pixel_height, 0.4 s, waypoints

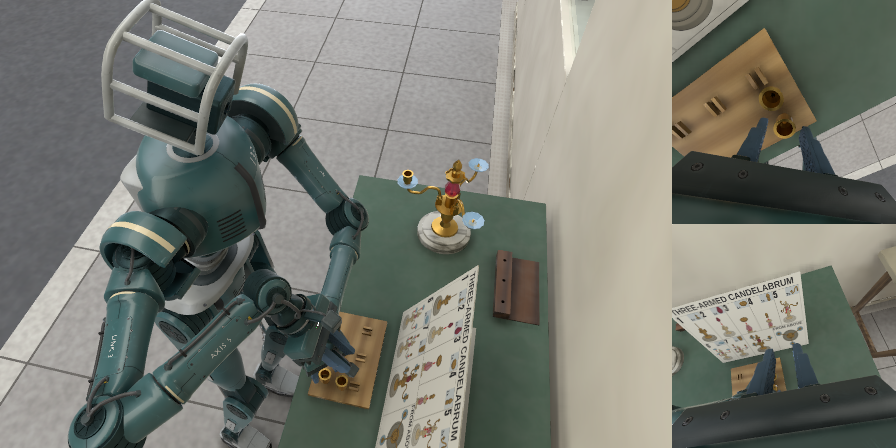R 1 880 446, 58 80 -14, -26 2 -96, 25. L -45 1200 573, -1 100 -1, -85 -1 -52, 44. Base. Camera 1254, -1 76 65, 100 2 0

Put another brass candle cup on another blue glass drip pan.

L324375033500500500500 B500500500
